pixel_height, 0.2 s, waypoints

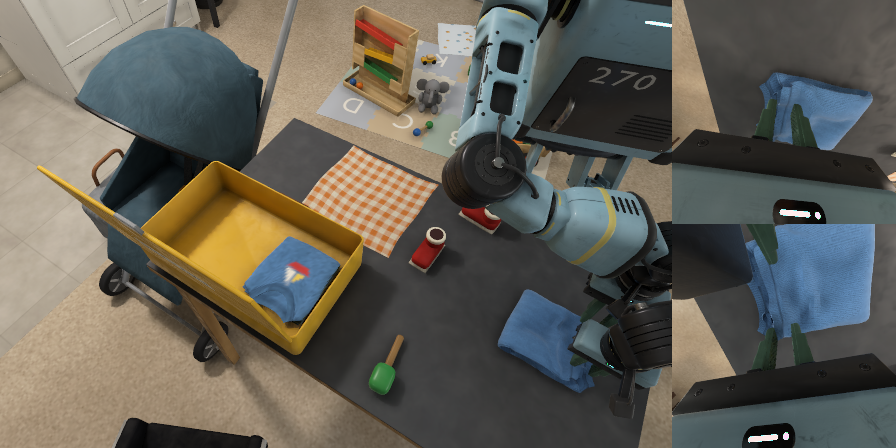R 485 746 296, -8 99 -13, -82 0 57, 21. L 440 745 214, 8 99 11, -82 0 57, 21. Base. Camera 806, 0 82 57, 100 0 0

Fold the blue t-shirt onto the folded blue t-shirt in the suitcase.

R589315065501500499503 L579359066499499501503 B500500500
